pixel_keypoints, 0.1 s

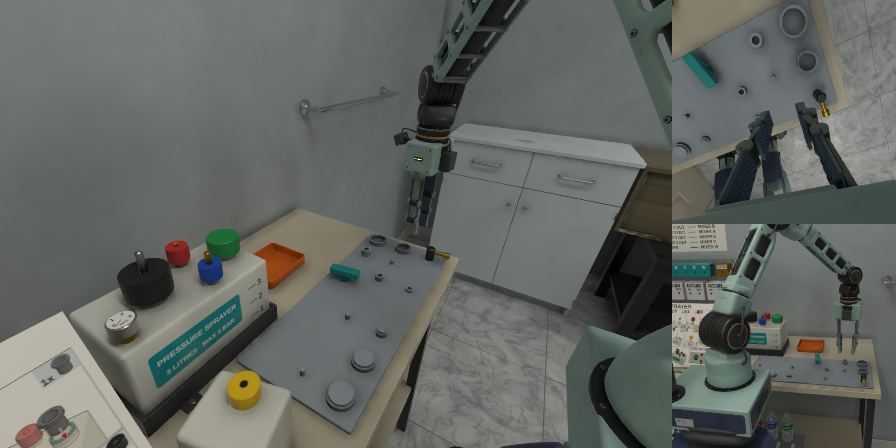R 183 -7 726, -3 88 47, 64 -35 69, 38. Base. Camera 1232, 3 -88 -47

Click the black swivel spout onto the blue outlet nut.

R602427557588507552597492553 B500500500
